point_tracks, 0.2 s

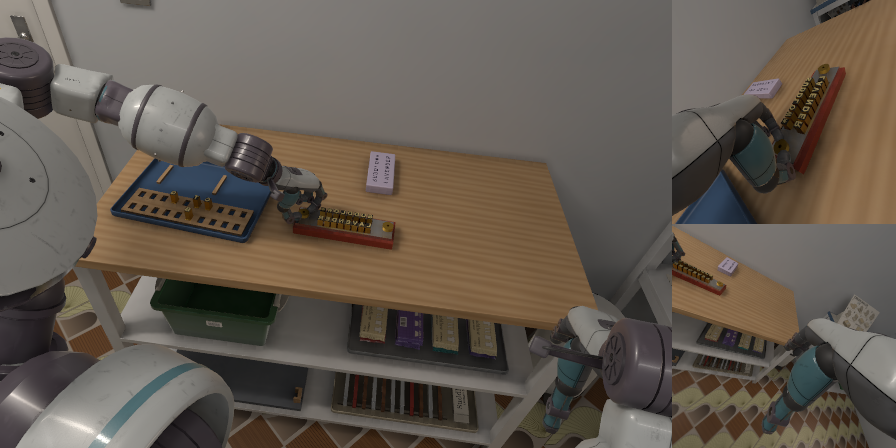R 318 216 663, -6 72 69, 43 -60 67, 119, tips 21 -13 152, 30 130 154, 6 130 155. L -84 -22 1175, -2 70 71, -77 45 -46, 8, tips 26 -40 132, 26 -80 135, 9 -55 79. Base. Camera 831, 6 -72 -69
0: (596.2, 326.9, 0.580)
1: (552.5, 417.9, 0.616)
2: (563.4, 337.1, 0.709)
3: (0.021, -0.013, 0.152)
4: (0.030, 0.130, 0.154)
5: (0.006, 0.130, 0.155)
10: (300.1, 177.6, 1.090)
11: (297.4, 216.8, 1.169)
12: (306.1, 212.0, 1.182)
13: (0.026, -0.040, 0.132)
14: (0.026, -0.080, 0.135)
15: (0.009, -0.055, 0.079)
base: (0.000, 0.000, 0.000)

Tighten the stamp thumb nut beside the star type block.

0: (596.4, 327.3, 0.579)
1: (552.6, 418.2, 0.616)
2: (563.6, 337.4, 0.708)
10: (299.9, 177.6, 1.091)
11: (298.4, 216.1, 1.171)
12: (304.8, 212.7, 1.180)
13: (0.026, -0.053, 0.126)
14: (0.029, -0.065, 0.127)
15: (0.009, -0.056, 0.079)
